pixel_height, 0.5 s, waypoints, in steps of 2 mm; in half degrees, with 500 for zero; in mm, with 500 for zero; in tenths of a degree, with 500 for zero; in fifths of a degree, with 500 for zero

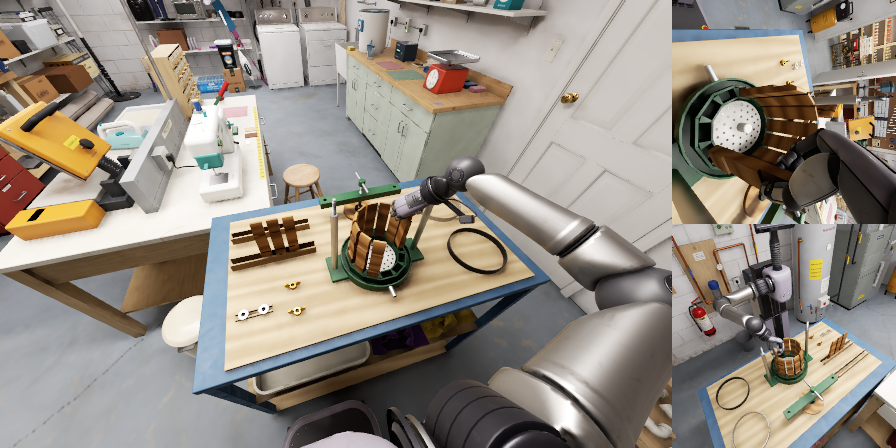R 183 444 439, 11 86 50, -96 22 -17, 5, tips 14 19 105, 17 37 98, 4 37 96, -8 34 56. Base. Head -16 47. Camera 1499, 0 73 68, 100 0 0

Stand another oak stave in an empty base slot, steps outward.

R402217523495484499495t502514497i500496498m500497498r500501500 B500500500
